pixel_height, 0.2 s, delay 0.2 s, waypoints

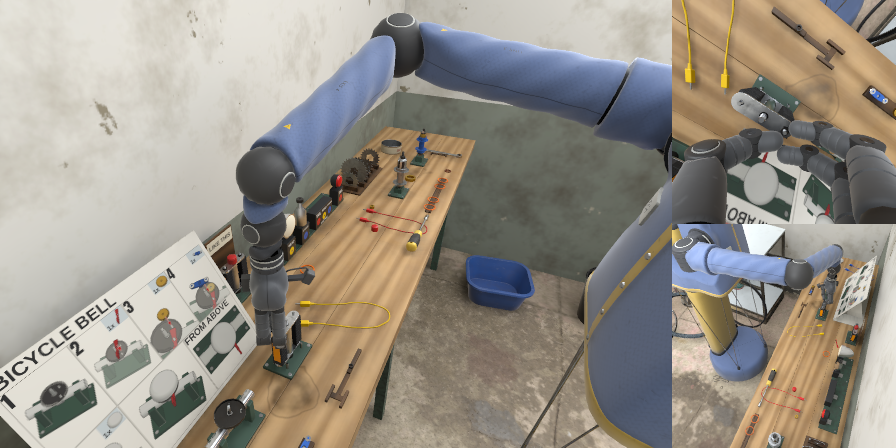R -115 626 560, 0 100 -1, 10 -1 -99, 0, tips 0 -13 159, 15 15 162, -15 3 156. Base. Camera 736, 1 54 84, 100 -2 0

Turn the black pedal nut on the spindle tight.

R275334111500419501507t500497499i500500499m500510503 B500500500
